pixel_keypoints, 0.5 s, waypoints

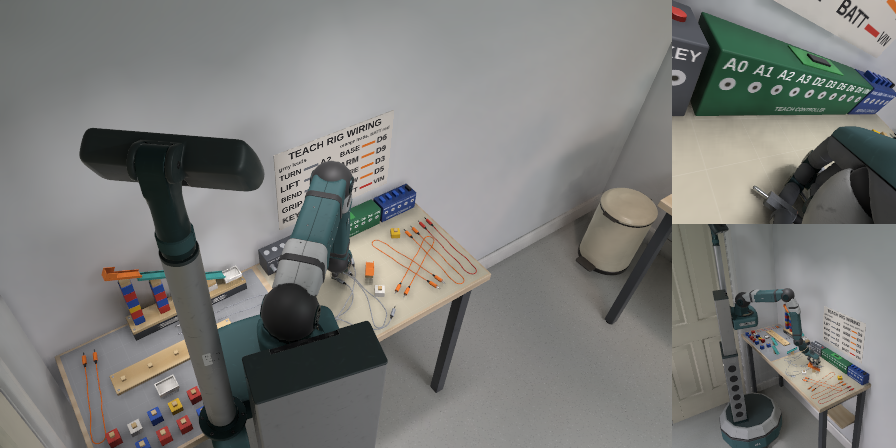R 5 156 1882, -13 66 74, 39 -66 65, 0, tips 17 36 105, 19 55 107, 6 44 66. Base. Camera 1449, 1 -70 -71

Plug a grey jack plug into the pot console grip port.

R506521482498562482501555482t502505498i501494497m500501497 B500500500
